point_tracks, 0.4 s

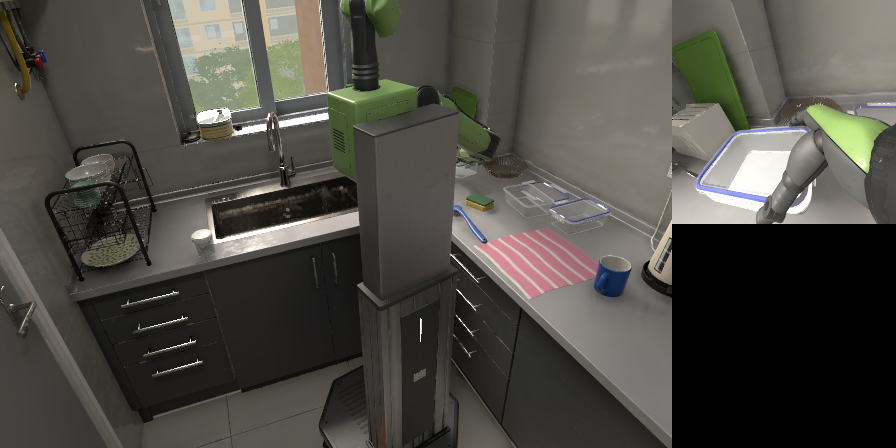R 560 -270 1903, -18 26 95, 93 -27 25, 96, tips 16 -24 117, 21 114 120, 4 108 123, -13 110 119. Base. Camera 1710, -8 -86 -51
0: (476.7, 149.4, 1.790)
1: (451.8, 164.2, 1.889)
2: (474.6, 158.0, 1.918)
3: (0.016, -0.024, 0.117)
4: (0.021, 0.114, 0.120)
5: (0.004, 0.108, 0.123)
6: (-0.013, 0.110, 0.119)
base: (0.000, 0.000, 0.000)

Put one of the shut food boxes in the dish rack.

0: (477.2, 149.5, 1.788)
1: (451.9, 164.2, 1.886)
2: (474.2, 157.8, 1.917)
3: (0.016, 0.009, 0.125)
4: (0.020, 0.085, 0.127)
5: (0.005, 0.097, 0.125)
6: (-0.013, 0.109, 0.119)
